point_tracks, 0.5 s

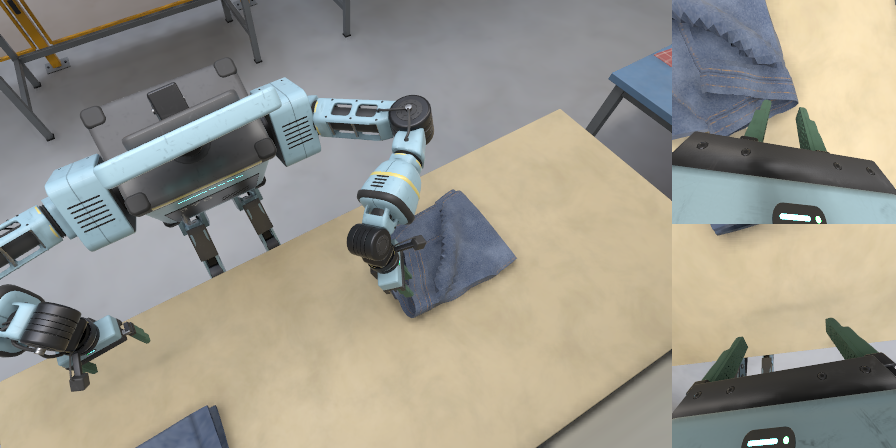R -470 279 881, 9 49 87, -86 48 -18, 110. L 173 146 990, 50 53 69, -4 81 -59, 36. Base. Camera 1058, -3 -51 -86
0: (82.9, 338.4, 0.777)
1: (145.9, 335.7, 0.893)
2: (88.6, 368.3, 0.869)
10: (385.6, 260.4, 0.908)
11: (407.0, 293.8, 0.973)
12: (405.5, 273.1, 1.007)
base: (0.000, 0.000, 0.000)

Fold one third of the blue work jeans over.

0: (83.1, 338.3, 0.777)
1: (146.0, 335.7, 0.893)
2: (88.7, 368.3, 0.869)
10: (392.3, 244.8, 0.907)
11: (401.6, 283.0, 0.979)
12: (407.8, 260.8, 1.010)
